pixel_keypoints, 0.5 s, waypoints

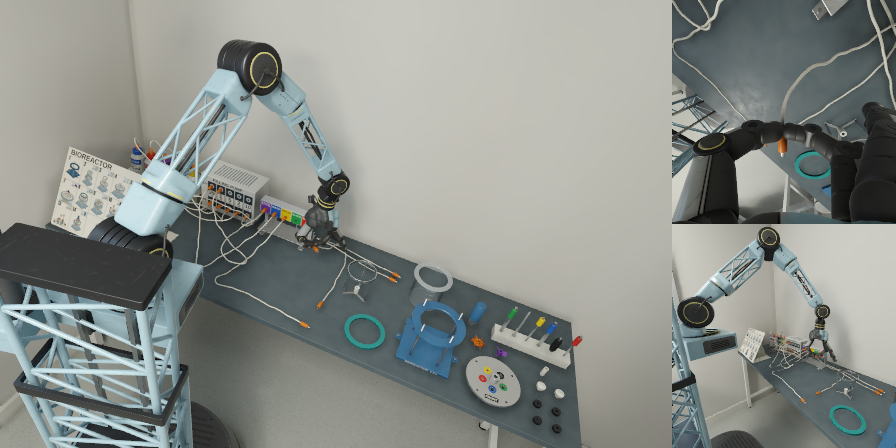R -79 76 1537, -26 78 57, 87 -7 49, 0, tips 0 -13 158, 30 107 170, 0 8 160, -30 110 169. Base. Camera 2015, 17 -76 -62

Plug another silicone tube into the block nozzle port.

R485477516469514512471512516t500516490i500498501m500476484r500496502 B500500500
